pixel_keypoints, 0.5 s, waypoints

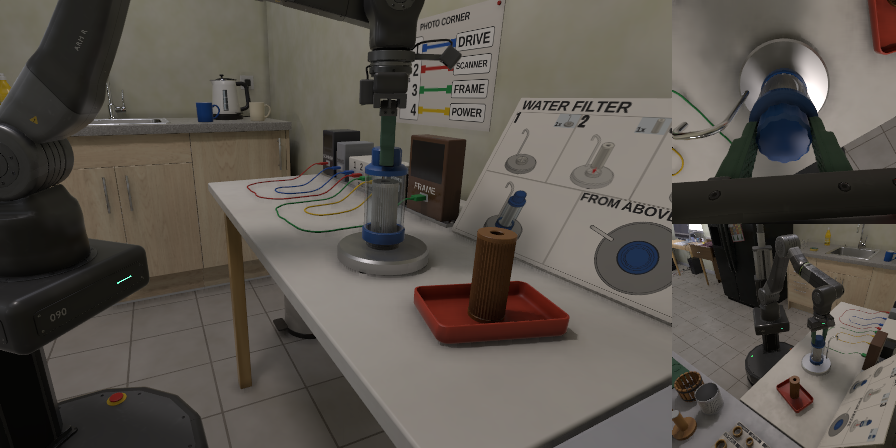R 81 -110 627, -1 95 31, -10 31 -95, 46. Camera 1033, 1 -95 -31

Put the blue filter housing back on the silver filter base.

R553276501561393476536397528
